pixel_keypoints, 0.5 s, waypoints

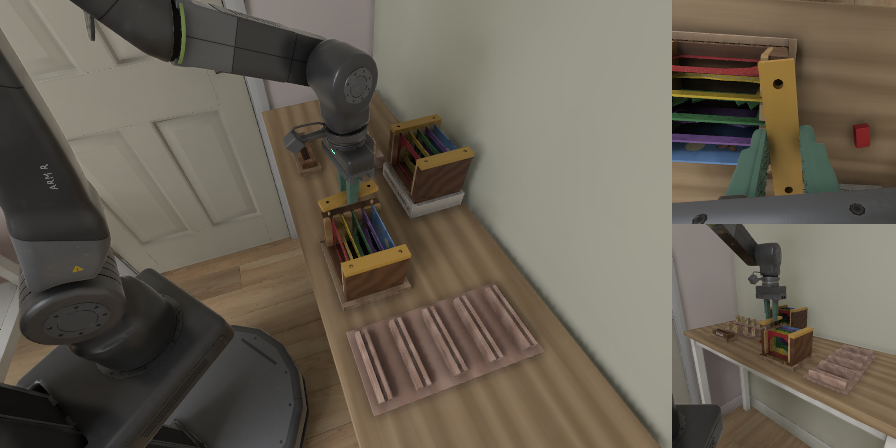R 24 -62 598, 6 63 77, -44 -68 59, 23. Camera 576, -6 -63 -78

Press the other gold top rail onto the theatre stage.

R511379489516461502511451481
